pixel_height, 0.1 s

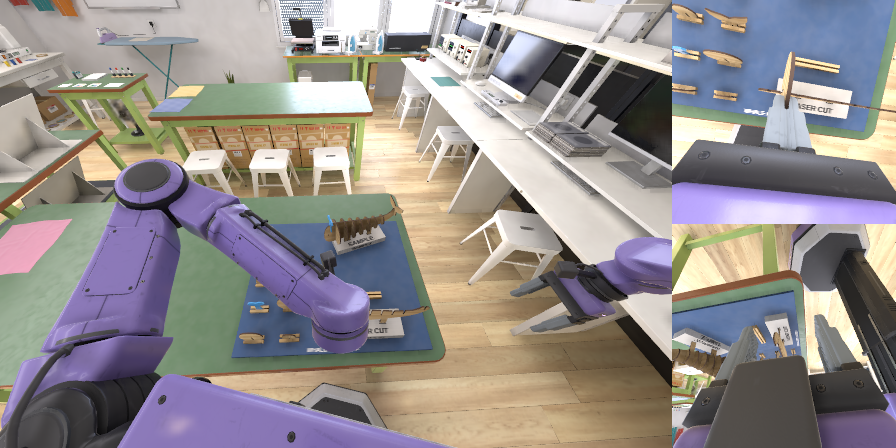R 444 517 193, -42 91 -2, 4 0 -100, 70. L 2 504 202, -2 90 44, 100 0 3, 3. Base. Camera 761, 0 75 66, 100 0 0

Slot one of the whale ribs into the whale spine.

R528309243 L336305245500500500497 B500500500
